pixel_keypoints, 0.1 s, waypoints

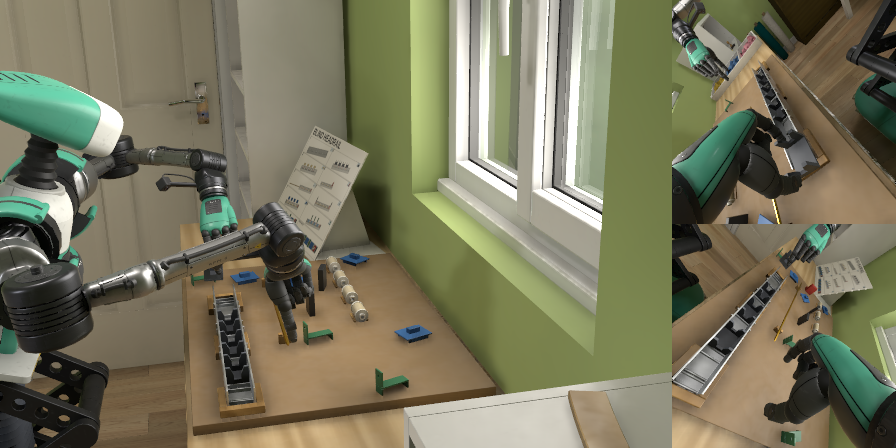R -77 162 1332, 20 93 32, -17 -29 94, 44, tips 15 6 125, 15 87 125, 6 44 74, -10 40 66, -21 39 60. L -249 83 1718, 14 94 30, -13 -29 95, 34, tips 15 -12 124, 15 -77 125, 6 -45 62, -10 -43 56, -22 -42 51. Base. Camera 686, -4 -95 -30

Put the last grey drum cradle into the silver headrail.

R436546500455657501450636498t500500500i500500500m500500500r500500500l500500499 L380488474390565470391574478t501478497i502520496m500501500r500500500l501501501 B500501500
